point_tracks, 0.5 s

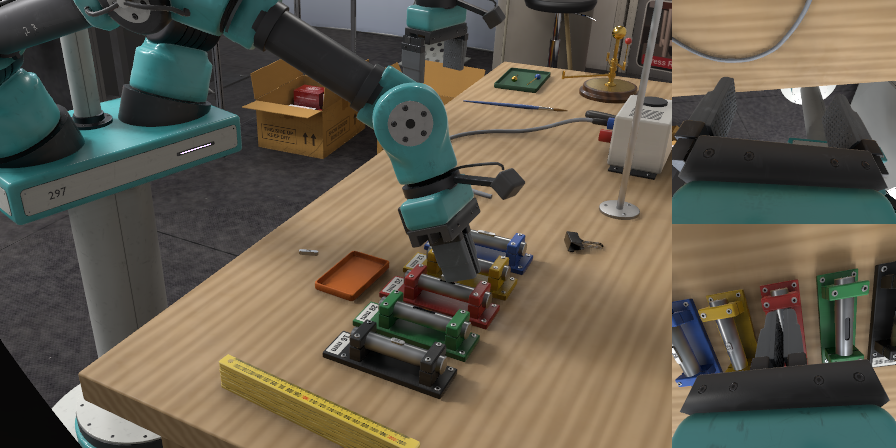R 150 53 873, 34 92 19, -50 35 -79, 5. L 163 -261 1206, 1 88 47, -72 33 -61, 94. Camera 517, -1 -88 -47
0: (427.9, 174.2, 0.850)
1: (463.5, 262.9, 0.883)
2: (456.0, 271.1, 0.863)
10: (437.0, -7.9, 1.150)
11: (410.8, 73.6, 1.171)
12: (454.2, 59.9, 1.241)

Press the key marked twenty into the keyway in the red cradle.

0: (428.3, 176.9, 0.853)
1: (463.1, 266.0, 0.883)
2: (457.1, 272.6, 0.868)
10: (437.0, -7.9, 1.150)
11: (410.7, 73.6, 1.171)
12: (454.2, 60.0, 1.241)
